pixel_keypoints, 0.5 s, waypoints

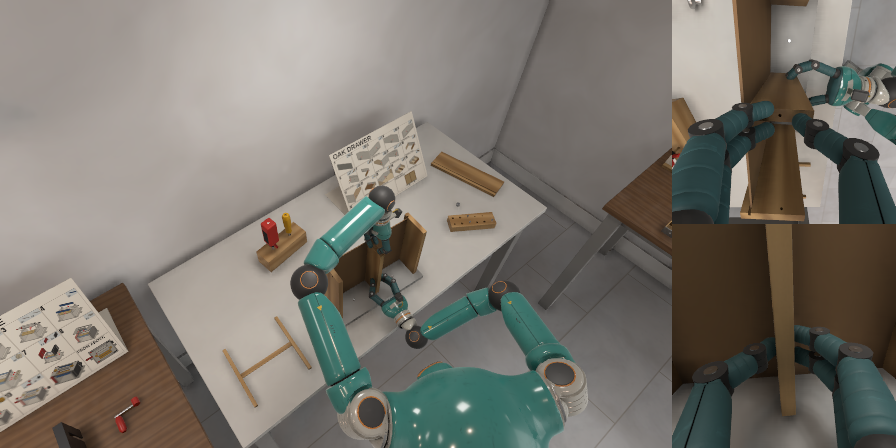R 140 194 1485, -50 -71 49, 87 -41 29, 8, tips 0 -12 144, 12 13 146, -12 12 146. L 127 70 1343, 2 59 81, 55 67 -50, 16, tips 0 16 145, 12 -18 146, -12 -17 147. Base. Camera 1403, -2 -60 -80

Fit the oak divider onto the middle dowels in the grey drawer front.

R558628512537589514540585512t500538472i500467481m500467481 L541505519543546515534531518t500504502i500503501m500501500 B500500500
